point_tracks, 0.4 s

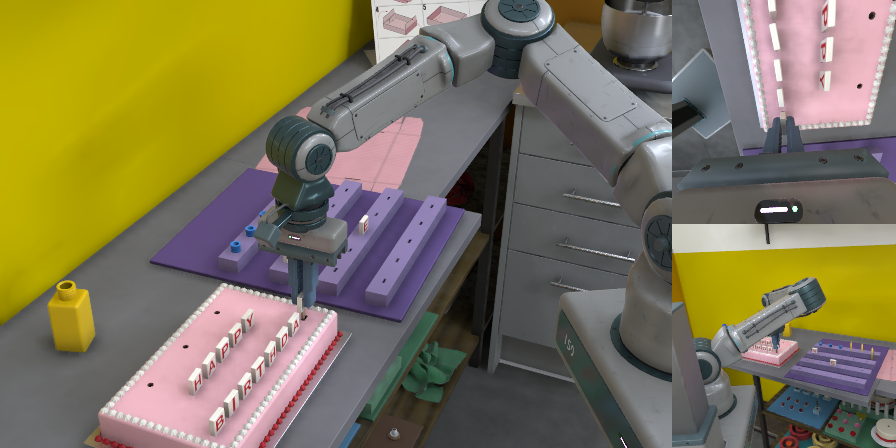R -44 98 1258, 0 86 51, -92 -20 34, 7. Base. Camera 804, 0 -86 -50
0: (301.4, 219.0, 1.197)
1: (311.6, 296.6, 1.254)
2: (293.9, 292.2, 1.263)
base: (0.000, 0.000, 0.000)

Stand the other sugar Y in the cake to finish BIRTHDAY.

0: (301.8, 232.7, 1.208)
1: (311.0, 308.7, 1.265)
2: (295.3, 304.8, 1.272)
base: (0.000, 0.000, 0.001)
